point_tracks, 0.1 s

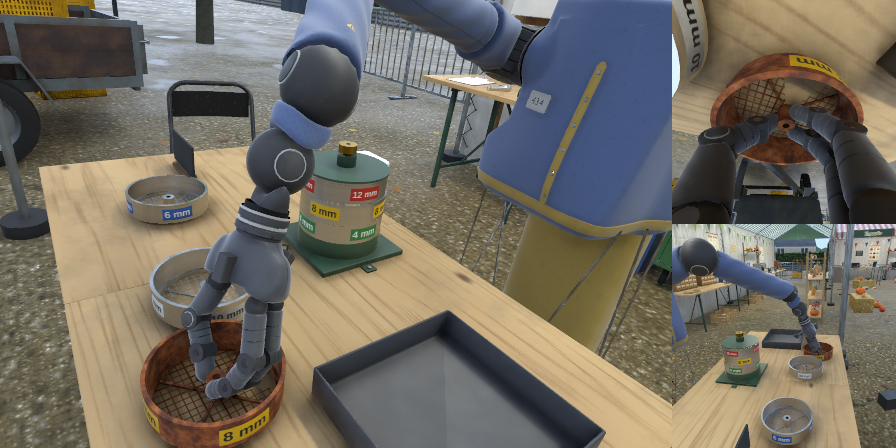R -143 179 521, -31 95 11, 82 32 -47, 11, tips 0 -17 175, 15 16 177, -15 16 177. Camera 445, 9 -88 -46
0: (244.3, 278.8, 0.508)
1: (207.2, 365.8, 0.529)
2: (225.0, 378.2, 0.514)
3: (0.000, -0.017, 0.175)
4: (0.015, 0.016, 0.177)
5: (-0.015, 0.016, 0.177)

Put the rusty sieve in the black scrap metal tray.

0: (247.4, 254.9, 0.492)
1: (213.5, 348.1, 0.510)
2: (225.7, 355.8, 0.501)
3: (0.000, 0.001, 0.167)
4: (0.015, 0.002, 0.172)
5: (-0.015, 0.002, 0.171)
